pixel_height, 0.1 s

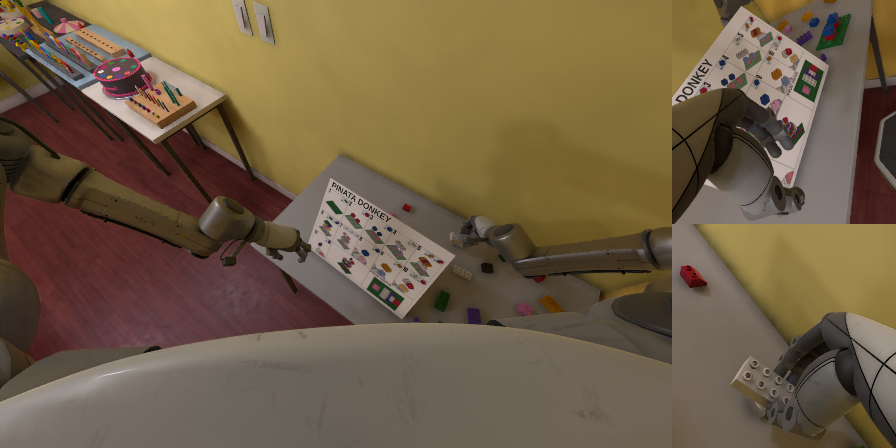R 460 769 381, 1 100 0, 21 0 98, 25, tips 15 30 133, 25 71 135, 6 71 135, -11 46 60. L -133 654 263, 0 100 0, -100 0 -7, 42, tips 14 -22 134, 26 -80 135, 7 -80 135, -11 -43 71. Base. Camera 852, 0 87 50, 100 0 0

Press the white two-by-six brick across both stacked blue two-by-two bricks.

R476250084500504501485t502535486i498482494m500482493 L289256198500500500501t500500500i500500500m500500500r500500500 B500500500
